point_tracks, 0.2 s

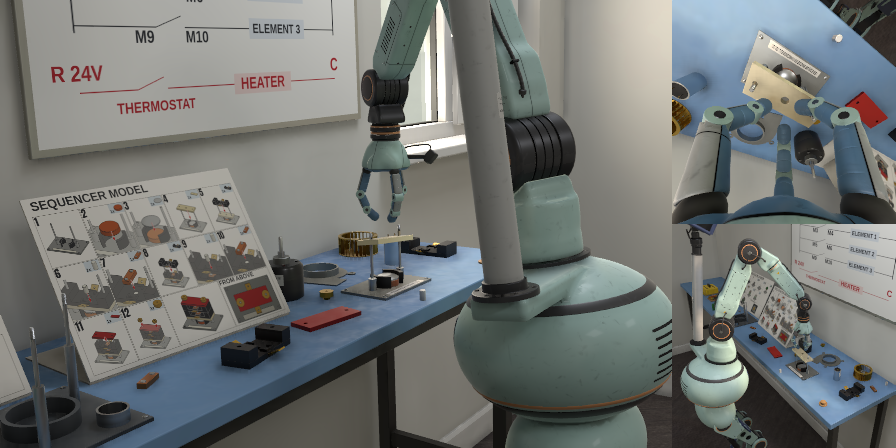R 102 -21 1627, 3 98 19, -62 17 -77, 30, tips 0 -24 146, 19 11 146, -20 11 146. Base. Camera 445, -4 -98 -19
0: (384.7, 153.3, 1.604)
1: (392.6, 210.8, 1.646)
2: (378.4, 214.7, 1.608)
3: (0.000, -0.024, 0.146)
4: (0.019, 0.011, 0.146)
5: (-0.020, 0.011, 0.146)
base: (0.000, 0.000, 0.000)

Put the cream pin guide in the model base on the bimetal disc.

0: (380.7, 154.0, 1.597)
1: (386.9, 212.4, 1.632)
2: (377.5, 215.0, 1.606)
3: (0.000, -0.018, 0.144)
4: (0.013, 0.008, 0.144)
5: (-0.012, 0.007, 0.143)
